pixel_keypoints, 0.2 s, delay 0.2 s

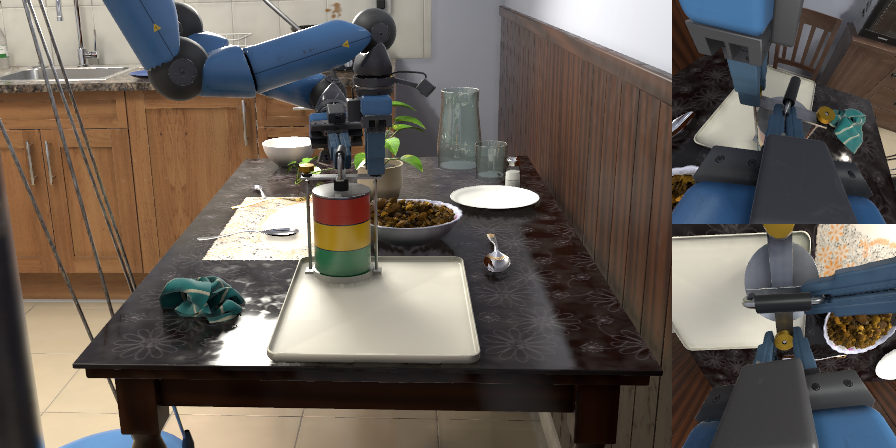R 67 -101 1416, 3 95 30, -6 -30 95, 26. L 11 -114 1453, 12 62 -78, -99 6 -10, 6. Base. Camera 525, -3 -96 -29

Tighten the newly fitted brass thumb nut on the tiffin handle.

R537306500536414504539407497 L497349500500402500511401500 B500500500
